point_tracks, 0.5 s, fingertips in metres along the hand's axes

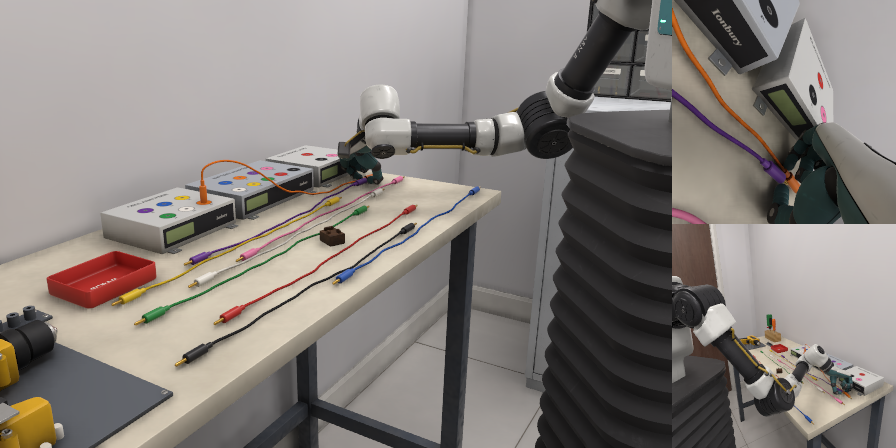R 68 -90 1431, 35 72 60, -69 -23 68, 8, tips 17 31 106, 18 64 107, 6 44 74, -10 40 66, -21 39 59. Base. Camera 390, -1 -94 -33
0: (347.7, 136.3, 1.360)
1: (371.3, 182.3, 1.422)
2: (362.0, 179.9, 1.441)
3 thumb: (0.017, 0.031, 0.106)
4 index: (0.018, 0.064, 0.107)
5 middle: (0.006, 0.044, 0.074)
6 ring: (-0.010, 0.040, 0.066)
7 little: (-0.021, 0.039, 0.059)
base: (0.000, 0.000, 0.000)

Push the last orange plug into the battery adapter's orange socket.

0: (348.2, 136.3, 1.360)
1: (371.2, 182.1, 1.423)
2: (363.0, 180.0, 1.440)
3 thumb: (0.018, 0.033, 0.106)
4 index: (0.019, 0.059, 0.107)
5 middle: (0.006, 0.044, 0.072)
6 ring: (-0.010, 0.040, 0.064)
7 little: (-0.021, 0.040, 0.058)
